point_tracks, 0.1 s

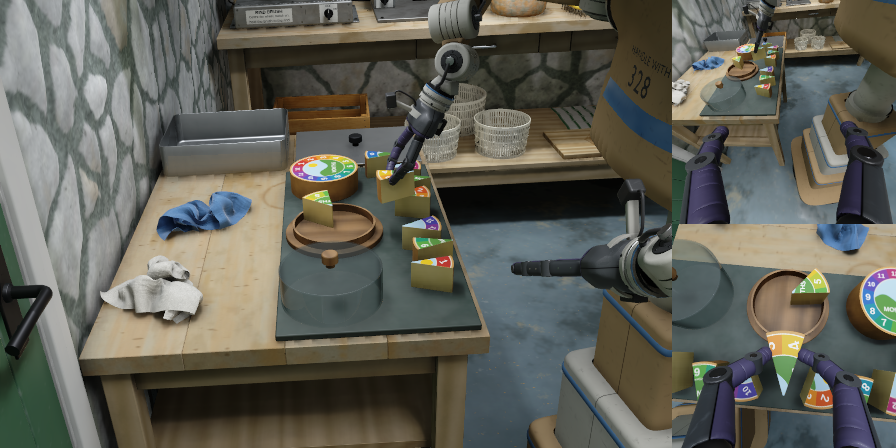R 108 -97 1368, -45 81 38, -9 -46 88, 27, tips 0 -21 146, 0 23 146. L 290 48 850, -8 5 100, 100 -5 8, 126, tips 0 75 146, 0 -74 147. Base. Camera 707, -4 -88 -47
0: (423.8, 117.1, 1.323)
1: (394.1, 176.8, 1.347)
2: (390.1, 166.9, 1.389)
3: (0.000, -0.021, 0.146)
4: (0.000, 0.023, 0.146)
10: (631.4, 264.9, 0.730)
11: (641.0, 260.8, 0.856)
12: (521.0, 267.6, 0.844)
13: (0.000, 0.075, 0.146)
14: (0.000, -0.074, 0.147)
base: (0.000, 0.000, 0.000)

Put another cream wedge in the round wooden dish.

0: (386.1, 116.8, 1.317)
1: (355.3, 173.2, 1.357)
2: (356.0, 166.3, 1.385)
3: (0.000, -0.012, 0.143)
4: (0.000, 0.009, 0.142)
10: (630.0, 265.5, 0.730)
11: (639.8, 261.2, 0.856)
12: (519.8, 268.1, 0.844)
